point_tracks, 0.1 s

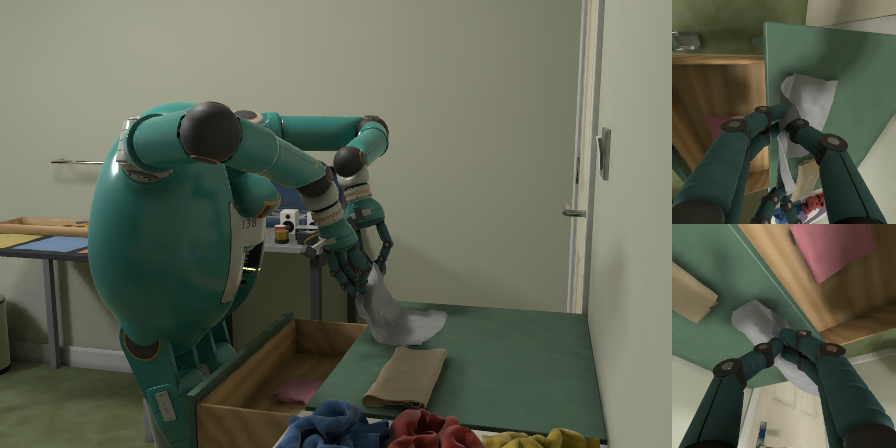R 42 122 1465, 36 88 30, -62 -1 79, 0, tips 0 -9 146, 12 3 148, -12 4 146. L 91 90 1634, 26 96 -4, 91 -26 -31, 0, tips 0 4 147, 12 -4 148, -12 -6 147. Base. Camera 1299, -1 -98 -17
0: (334.2, 231.3, 1.429)
1: (359.5, 285.4, 1.457)
2: (353.0, 284.6, 1.473)
3: (0.000, -0.009, 0.146)
4: (0.012, 0.003, 0.148)
5: (-0.012, 0.004, 0.146)
10: (362.2, 211.2, 1.638)
11: (380.8, 262.8, 1.631)
12: (372.3, 265.0, 1.637)
13: (0.000, 0.004, 0.147)
14: (0.012, -0.004, 0.148)
15: (-0.012, -0.006, 0.147)
base: (0.000, 0.000, 0.000)

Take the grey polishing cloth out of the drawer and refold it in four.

0: (343.5, 231.1, 1.426)
1: (366.1, 286.6, 1.453)
2: (359.6, 285.5, 1.469)
3: (0.000, 0.005, 0.139)
4: (0.012, -0.010, 0.142)
5: (-0.012, -0.005, 0.142)
10: (372.0, 211.4, 1.632)
11: (388.4, 264.0, 1.626)
12: (379.7, 265.8, 1.632)
13: (0.000, -0.013, 0.138)
14: (0.012, 0.009, 0.141)
15: (-0.012, 0.006, 0.142)
